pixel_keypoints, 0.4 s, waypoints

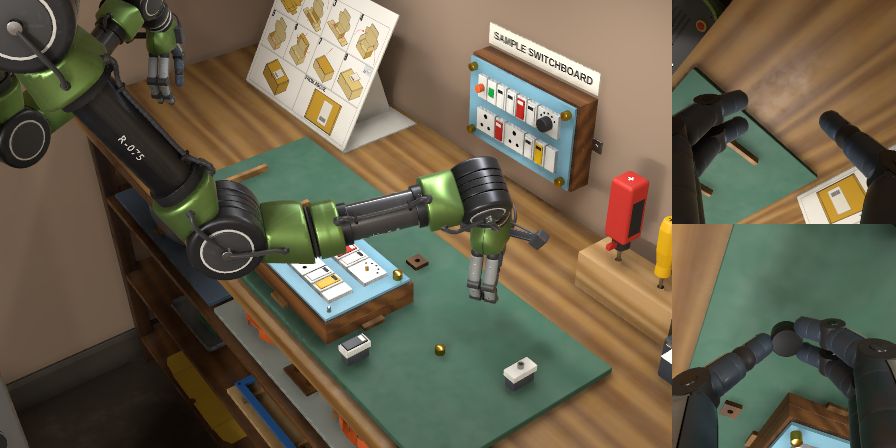R 236 96 1410, 7 81 59, -40 56 -73, 16, tips 0 -17 144, 12 16 146, -12 16 146. L -329 -273 1835, 5 81 59, 23 -58 78, 56, tips 0 37 146, 12 -36 146, -12 -36 147. Base. Camera 1006, -6 -81 -59

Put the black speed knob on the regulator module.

R570459523574546518570558526t500516494i500488496m500488496 L327213500343282501328311499t500500500i500500500m500500500 B500500500
